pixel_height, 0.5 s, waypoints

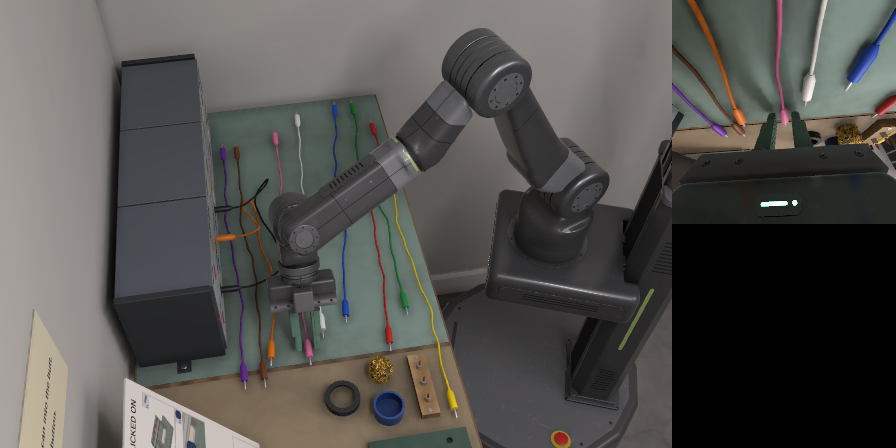R -59 1109 671, 8 86 -50, 99 0 15, 21. Base. Camera 1130, -1 77 64, 100 1 0

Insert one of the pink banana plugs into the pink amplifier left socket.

R307342015500502500480 B500500500
